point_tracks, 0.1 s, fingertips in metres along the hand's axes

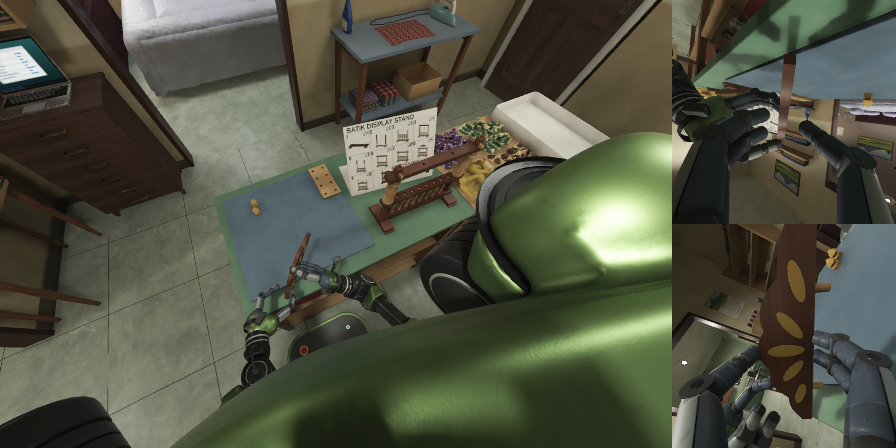R -126 147 749, -93 -32 19, 19 5 98, 54, tips 0 -34 144, 12 37 146, -12 37 147. L -169 218 718, 35 -57 74, -93 -32 19, 32, tips 0 25 146, 12 -24 147, -12 -25 146. Base. Head -26 61. Camera 853, 0 -48 -88
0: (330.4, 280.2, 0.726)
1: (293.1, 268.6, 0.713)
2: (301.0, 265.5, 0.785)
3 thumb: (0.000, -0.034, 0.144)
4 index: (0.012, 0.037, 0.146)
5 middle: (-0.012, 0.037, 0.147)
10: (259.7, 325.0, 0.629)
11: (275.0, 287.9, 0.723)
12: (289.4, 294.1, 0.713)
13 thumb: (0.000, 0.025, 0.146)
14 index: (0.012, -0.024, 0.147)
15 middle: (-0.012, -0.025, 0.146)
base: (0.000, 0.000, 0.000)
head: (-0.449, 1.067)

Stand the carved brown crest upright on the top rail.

0: (330.5, 280.2, 0.726)
1: (294.0, 268.3, 0.720)
2: (300.3, 265.7, 0.778)
3 thumb: (0.000, 0.001, 0.131)
4 index: (0.012, 0.006, 0.138)
5 middle: (-0.012, 0.006, 0.138)
10: (264.9, 318.1, 0.646)
11: (280.0, 283.4, 0.740)
12: (291.6, 288.2, 0.732)
13 thumb: (0.000, 0.019, 0.146)
14 index: (0.012, -0.018, 0.147)
15 middle: (-0.012, -0.020, 0.146)
head: (-0.447, 1.067)
